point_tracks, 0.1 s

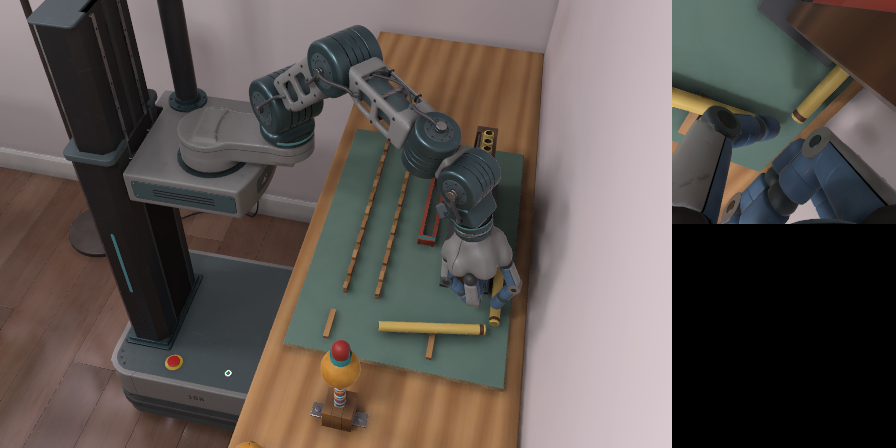R 247 126 1185, 20 74 65, 92 9 -39, 23, tips 0 -18 158, -23 0 94, 0 24 158, 17 0 122. Base. Camera 1877, 1 -68 -73
0: (474.9, 246.7, 1.107)
1: (467.2, 295.5, 1.193)
2: (492.7, 298.9, 1.176)
3: (0.000, -0.018, 0.158)
4: (-0.023, 0.000, 0.094)
5: (0.000, 0.024, 0.158)
6: (0.017, 0.000, 0.122)
base: (0.000, 0.000, 0.000)

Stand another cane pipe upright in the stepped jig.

0: (476.9, 257.0, 1.124)
1: (468.7, 302.8, 1.213)
2: (494.4, 304.6, 1.199)
3: (0.000, -0.019, 0.158)
4: (-0.023, 0.000, 0.098)
6: (0.024, 0.000, 0.109)
